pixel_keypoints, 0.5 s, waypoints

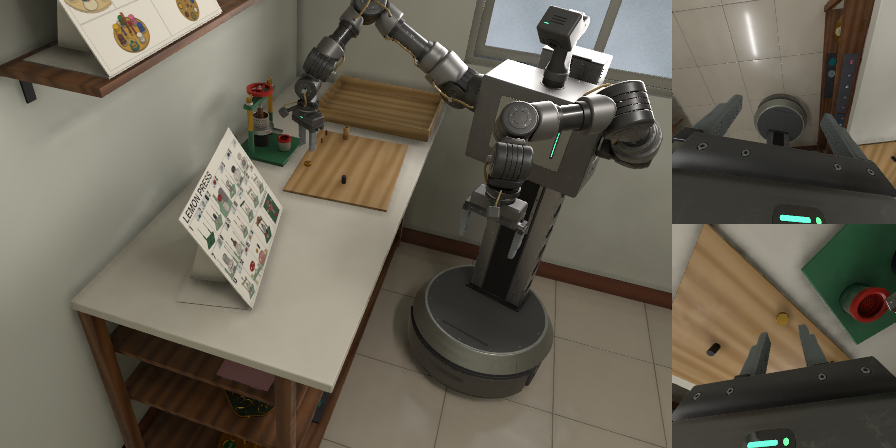R -96 -265 1798, -5 78 62, -64 -50 58, 40. L 340 38 1217, -5 78 62, -79 -41 46, 110. Base. Camera 1001, 5 -78 -62

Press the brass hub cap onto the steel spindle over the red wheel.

R472347513477401512466389512 L662459500 B500500500
